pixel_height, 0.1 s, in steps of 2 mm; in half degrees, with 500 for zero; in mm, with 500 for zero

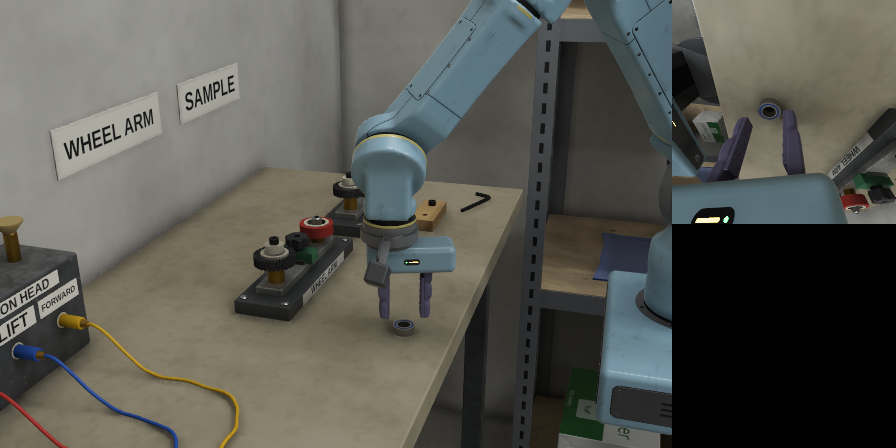R 54 451 880, 0 100 -1, -100 0 -1, 38. Camera 1337, -1 36 93, 100 3 0

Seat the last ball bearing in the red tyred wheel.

R390312438
